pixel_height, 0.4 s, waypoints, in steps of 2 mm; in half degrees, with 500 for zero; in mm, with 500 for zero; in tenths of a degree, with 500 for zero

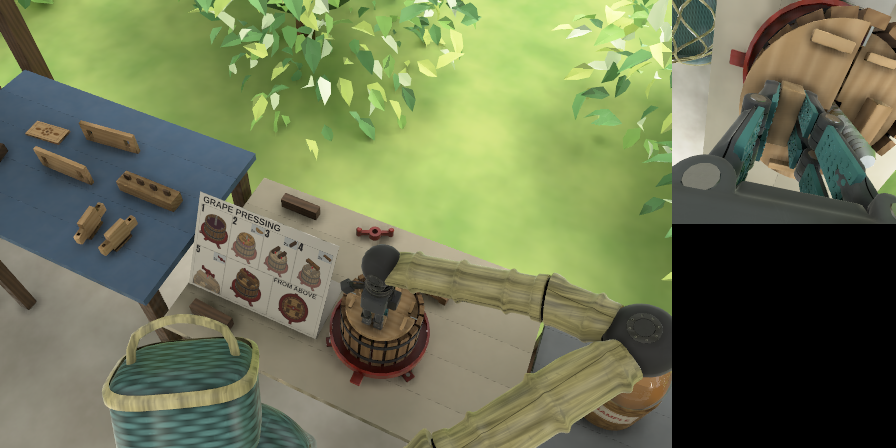R 96 1220 616, -1 100 1, 43 0 90, 20. Base. Camera 2207, 0 81 59, 100 0 0

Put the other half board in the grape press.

R376312492500500500481 B500500500
